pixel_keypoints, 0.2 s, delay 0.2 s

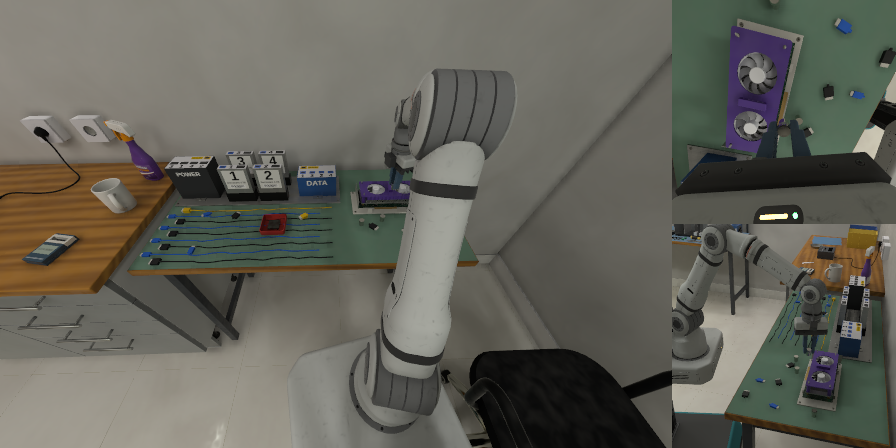R 198 -138 760, 0 69 73, 33 69 -65, 17. Camera 590, 0 -69 -72

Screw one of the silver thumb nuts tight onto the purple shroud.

R538370559532417543537421562
